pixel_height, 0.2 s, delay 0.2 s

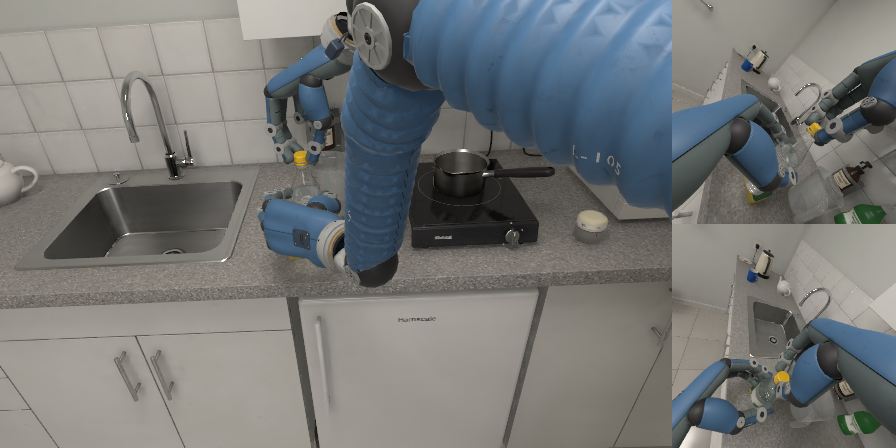R -92 374 837, -2 100 -1, -85 -2 52, 19, tips 26 52 197, 42 99 200, 11 97 199, -19 66 94. L -98 478 828, 6 26 96, 100 0 -6, 56, tips 27 -31 198, 37 -112 200, 7 -113 199, -22 -109 193. Camera 648, -3 55 83, 100 6 0

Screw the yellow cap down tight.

R301150275502569498485t502522493i498490496m500491496r500503496 L303197171500500500486t502475495i500516496m500507498r500502500
